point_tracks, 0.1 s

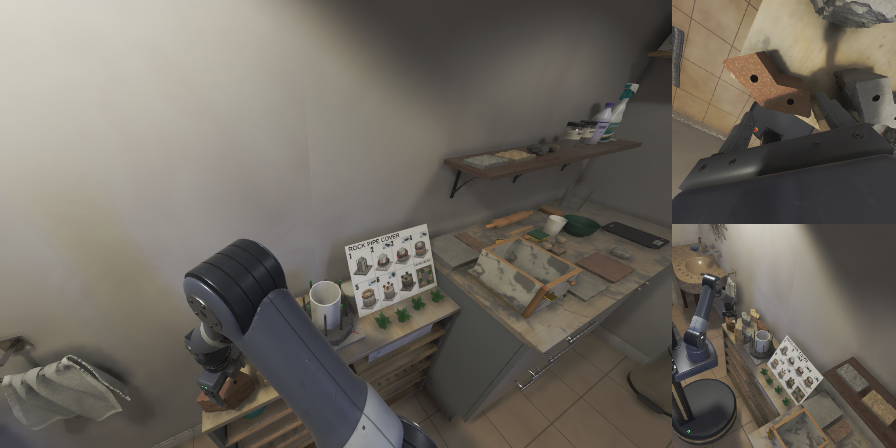R -297 447 641, -1 84 55, 25 -53 81, 88. Base. Camera 829, 0 -84 -54
0: (218.4, 359.2, 0.575)
1: (217.2, 403.2, 0.597)
2: (241.4, 361.2, 0.685)
base: (0.000, 0.000, 0.000)

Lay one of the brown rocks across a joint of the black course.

0: (219.3, 358.7, 0.576)
1: (218.1, 402.7, 0.597)
2: (242.1, 360.8, 0.685)
